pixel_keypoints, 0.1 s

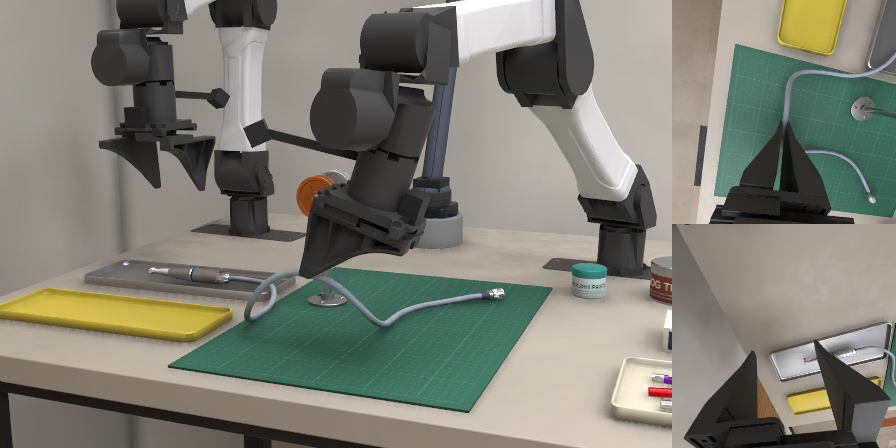R -226 -61 1291, 3 98 19, 89 6 -44, 75. L -27 42 908, -29 91 30, 37 -19 91, 6. Camera 308, -1 -98 -20

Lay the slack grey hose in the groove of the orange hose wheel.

L517347511480504513471509518
